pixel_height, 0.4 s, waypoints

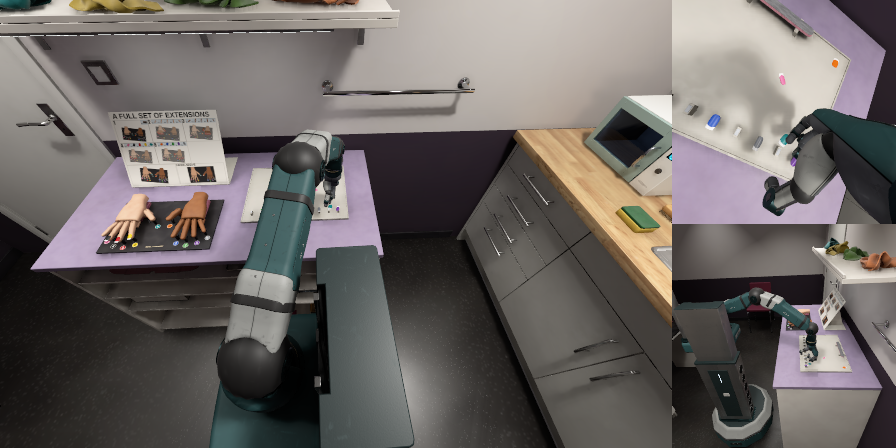R -32 727 671, -12 80 -59, 16 60 78, 38, tips 15 10 114, 15 83 115, 6 44 74. Base. Head -94 52. Camera 781, 0 78 62, 100 0 0

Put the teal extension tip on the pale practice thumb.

R325207034500501500501t500500500i500500500m500500500 B500500500
